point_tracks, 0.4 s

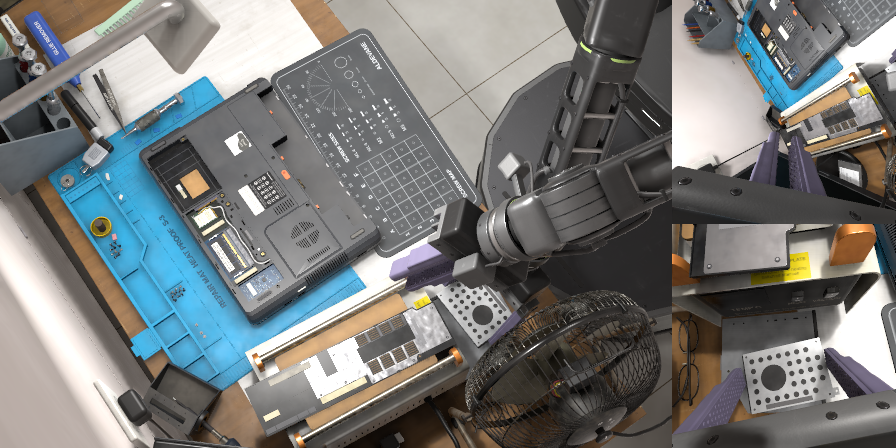R 203 121 1581, -29 53 80, -59 -75 29, 100. L 86 60 1280, -62 30 72, 75 51 42, 15. Camera 1568, -3 -34 -94
0: (507.6, 264.6, 1.485)
1: (499.6, 337.8, 1.563)
2: (448.5, 274.3, 1.599)
10: (479.9, 244.2, 1.193)
11: (417.7, 280.5, 1.287)
12: (396.8, 266.1, 1.273)

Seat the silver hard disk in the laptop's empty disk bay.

0: (507.8, 264.4, 1.485)
1: (498.5, 336.0, 1.564)
2: (449.9, 275.7, 1.598)
10: (479.8, 244.2, 1.193)
11: (417.6, 280.5, 1.287)
12: (396.7, 266.1, 1.273)
